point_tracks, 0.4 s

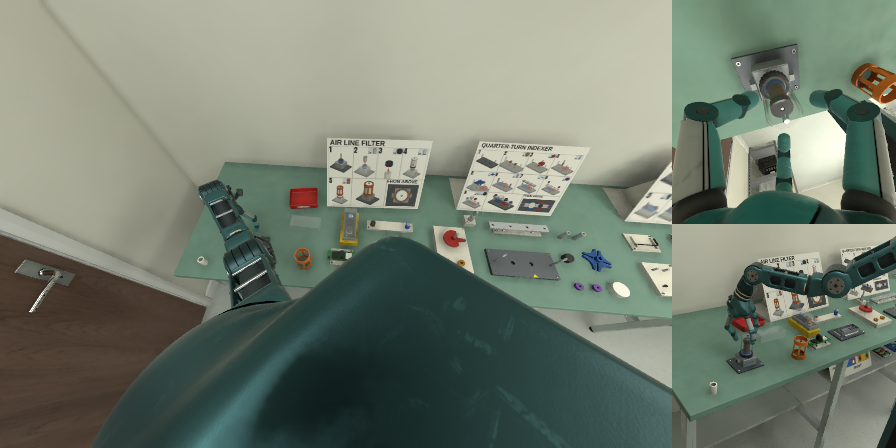R -345 31 839, 19 64 74, 69 45 -56, 68, tips 0 -42 153, 37 21 153, -37 21 153. Base. Camera 1718, 0 -50 -87
0: (224.9, 209.3, 0.750)
1: (237.5, 225.9, 0.864)
2: (248.3, 237.0, 0.814)
3: (0.000, -0.042, 0.153)
4: (0.037, 0.021, 0.153)
5: (-0.037, 0.021, 0.153)
base: (0.000, 0.000, 0.000)

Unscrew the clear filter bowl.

0: (227.8, 212.4, 0.767)
1: (239.7, 228.1, 0.882)
2: (250.1, 239.6, 0.831)
4: (0.037, 0.022, 0.153)
